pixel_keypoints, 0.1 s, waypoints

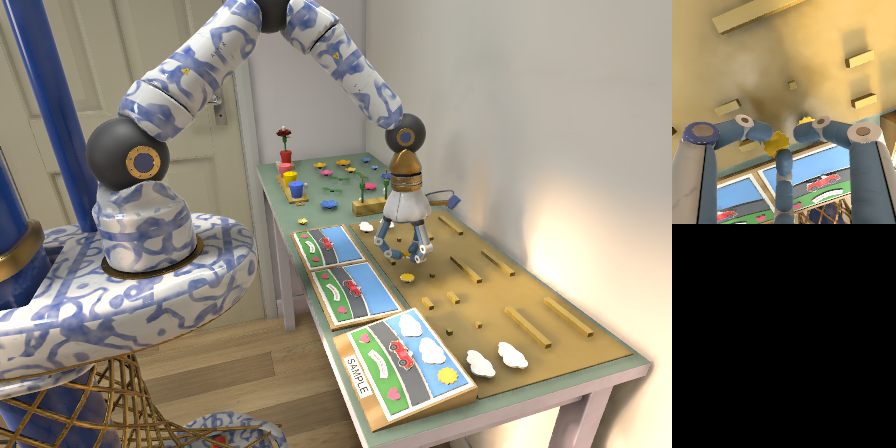R 148 69 835, 9 93 35, -55 34 -76, 25, tips 0 -22 132, 17 10 132, -17 10 133. Base. Camera 470, -3 -90 -44

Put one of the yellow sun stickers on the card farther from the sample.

R539459534546535529538545535t500500500i500500499m500500499 B500500500
